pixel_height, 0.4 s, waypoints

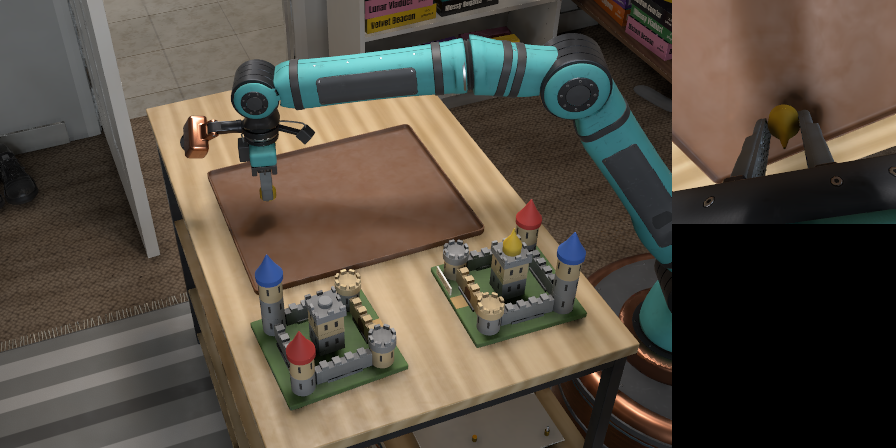R -171 1084 1343, 0 100 0, 10 0 -100, 31. Camera 1165, -2 66 75, 100 4 0

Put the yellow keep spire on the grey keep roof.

R290224129500500500489
